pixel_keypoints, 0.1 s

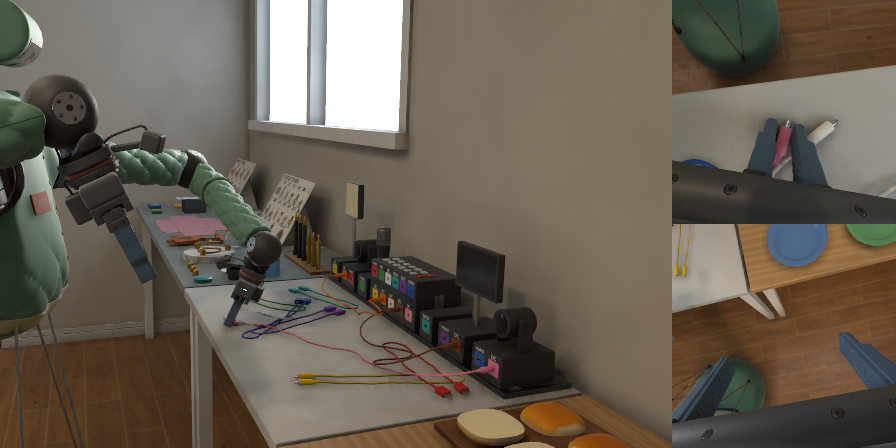R -253 48 857, 38 88 30, 36 16 -92, 110. L -271 246 1690, -44 89 15, -1 -16 99, 17. Base. Camera 549, 2 -99 -17

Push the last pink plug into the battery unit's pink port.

R261430500 L417581500399638501397645501 B500500500
